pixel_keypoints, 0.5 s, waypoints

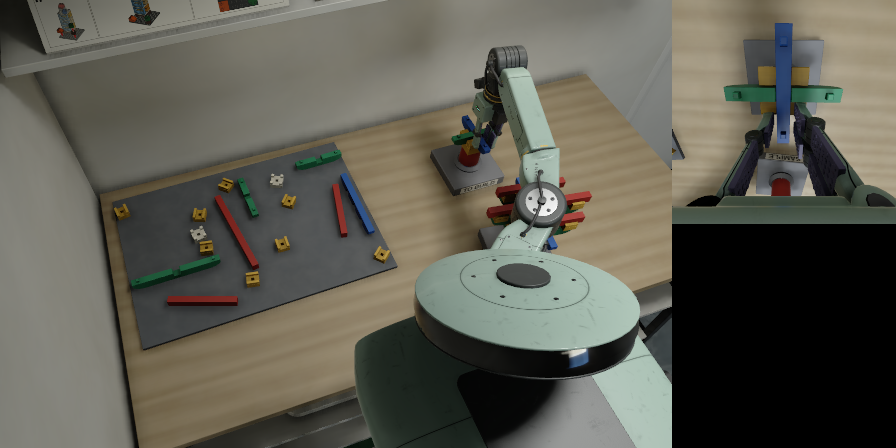R 372 -213 1504, -1 58 82, 94 -26 20, 25. Base. Camera 1250, 1 -58 -81

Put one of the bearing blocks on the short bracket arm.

R656309485636365485653359486 B500500500
